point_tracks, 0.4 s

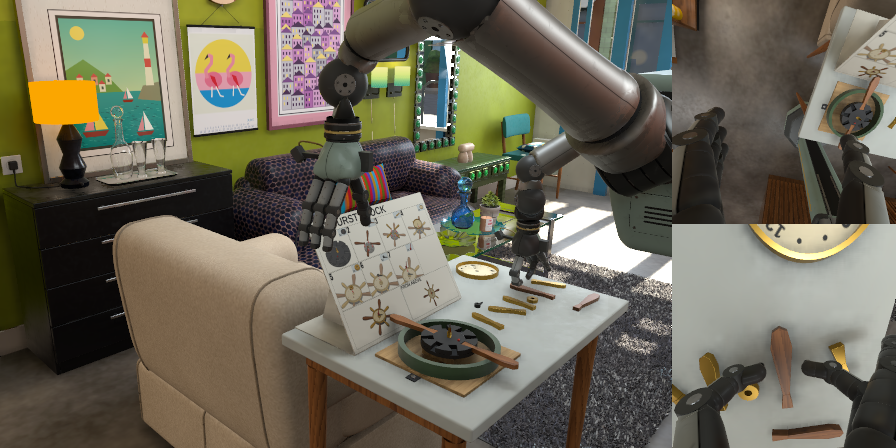R 513 158 1609, 3 95 32, 68 -26 69, 36, tips 0 -28 129, 23 102 129, 0 26 131, -23 103 129. L 10 6 978, -1 96 29, 56 -23 79, 126, tips 0 76 145, 23 -74 147, 0 -74 147, -23 -74 147. Base. Camera 640, 1 -96 -29
0: (526.0, 239.5, 1.570)
1: (518.2, 284.1, 1.590)
2: (527.5, 277.4, 1.628)
3: (0.000, -0.028, 0.129)
4: (0.023, 0.102, 0.129)
5: (0.000, 0.026, 0.131)
6: (-0.023, 0.103, 0.129)
10: (341.6, 155.0, 0.944)
11: (364.0, 216.8, 1.036)
12: (315.0, 237.8, 0.920)
13: (0.000, 0.076, 0.145)
14: (0.023, -0.074, 0.147)
15: (0.000, -0.074, 0.147)
16: (-0.023, -0.074, 0.147)
base: (0.000, 0.000, 0.000)

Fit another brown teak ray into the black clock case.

0: (525.5, 246.4, 1.575)
1: (517.7, 290.7, 1.595)
2: (527.0, 283.9, 1.633)
4: (0.023, 0.102, 0.130)
5: (0.000, 0.025, 0.131)
6: (-0.023, 0.102, 0.130)
10: (341.6, 155.0, 0.943)
11: (364.0, 216.8, 1.036)
12: (315.0, 237.8, 0.920)
